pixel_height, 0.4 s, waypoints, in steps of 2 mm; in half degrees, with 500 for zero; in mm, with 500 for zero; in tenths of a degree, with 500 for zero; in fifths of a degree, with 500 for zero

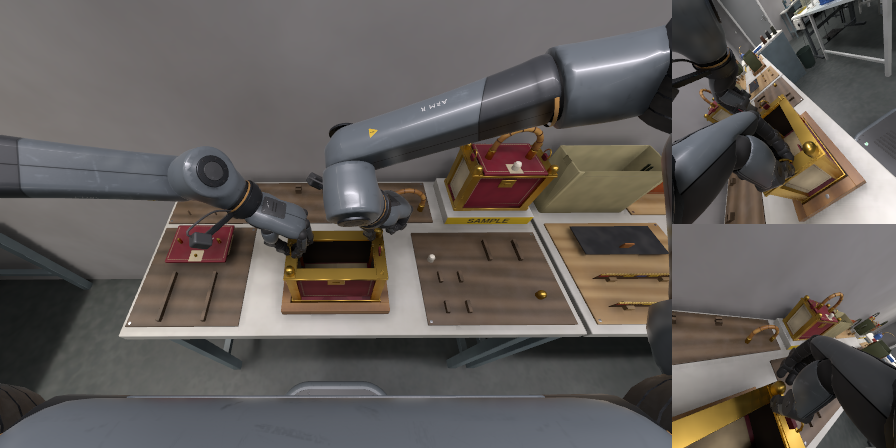R 89 474 319, 0 100 0, 77 0 64, 26, tips 16 26 123, 25 68 125, 6 68 125, -13 40 64. L -88 479 272, 0 100 1, -100 0 0, 0, tips 17 -37 123, 24 -52 124, 6 -53 124, -14 -43 56. Base. Head 0 55. Camera 1405, 0 82 57, 100 0 0

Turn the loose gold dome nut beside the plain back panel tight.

R378228464500483500499t500500500i500500500m500500500r500500502 L291250461499499501500t508463480i498522488m500518490r500500500 B500500500 E501500
